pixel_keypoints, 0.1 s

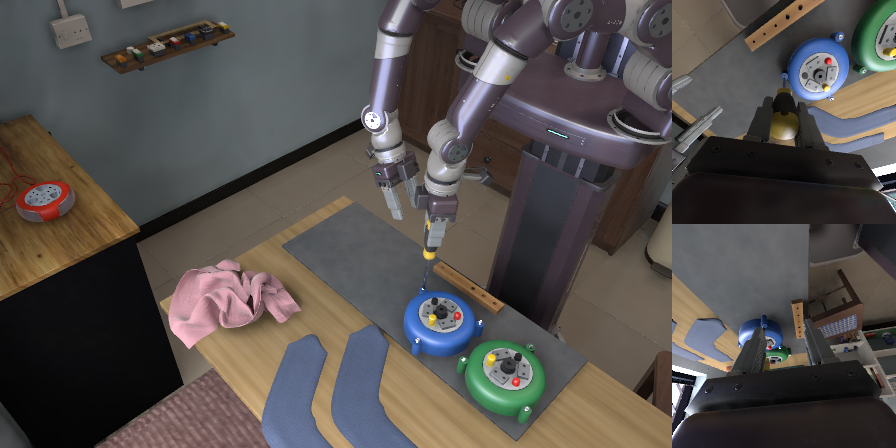R 163 -36 1256, 31 88 35, 74 -45 49, 52. L 199 20 1121, -1 74 67, 4 67 -74, 32. Base. Camera 976, 0 -75 -67

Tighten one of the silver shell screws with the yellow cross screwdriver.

R555403500 L604447502592523509598509495 B500500500
